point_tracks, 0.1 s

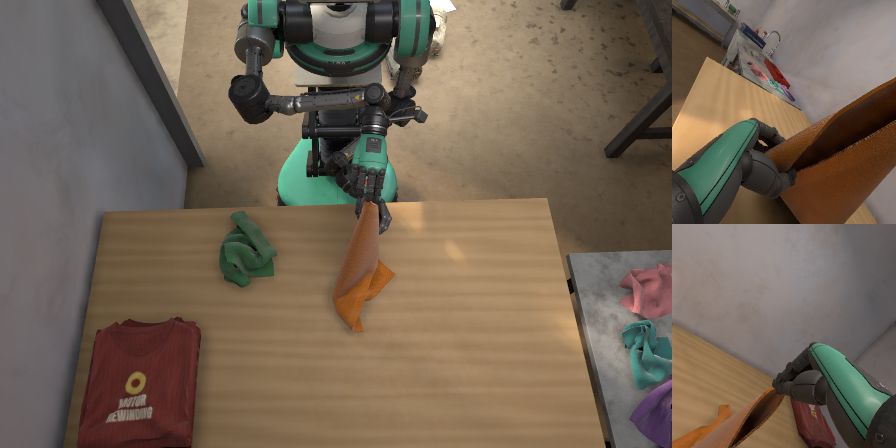R 87 -67 1118, -7 82 56, -9 56 -83, 0, tips 14 45 125, 23 48 125, 5 51 128, -13 47 121, -28 49 109. L 101 13 1360, -1 98 -20, -100 -1 -1, 25, tips 16 -30 123, 21 -68 125, 4 -73 125, -13 -69 122, -28 -71 109. Base. Camera 2176, 0 -40 -92
0: (378.6, 147.1, 1.051)
1: (372.6, 192.0, 1.126)
2: (372.3, 196.4, 1.110)
3: (0.014, 0.045, 0.125)
4: (0.023, 0.048, 0.125)
5: (0.005, 0.051, 0.128)
6: (-0.013, 0.047, 0.121)
7: (-0.028, 0.049, 0.109)
10: (370.6, 186.8, 1.384)
11: (362.7, 227.6, 1.360)
12: (378.6, 227.9, 1.360)
13: (0.016, -0.030, 0.123)
14: (0.021, -0.068, 0.125)
15: (0.004, -0.073, 0.125)
16: (-0.013, -0.069, 0.122)
17: (-0.028, -0.071, 0.109)
base: (0.000, 0.000, 0.000)

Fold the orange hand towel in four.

0: (378.7, 147.0, 1.050)
1: (372.6, 192.0, 1.126)
2: (372.4, 196.3, 1.110)
3: (0.017, 0.069, 0.115)
4: (0.019, 0.035, 0.119)
5: (0.005, 0.040, 0.122)
10: (370.6, 186.8, 1.384)
11: (364.3, 227.6, 1.360)
12: (377.0, 227.8, 1.360)
13: (0.016, -0.035, 0.122)
14: (0.021, -0.063, 0.124)
15: (0.004, -0.068, 0.125)
16: (-0.013, -0.066, 0.122)
17: (-0.028, -0.066, 0.109)
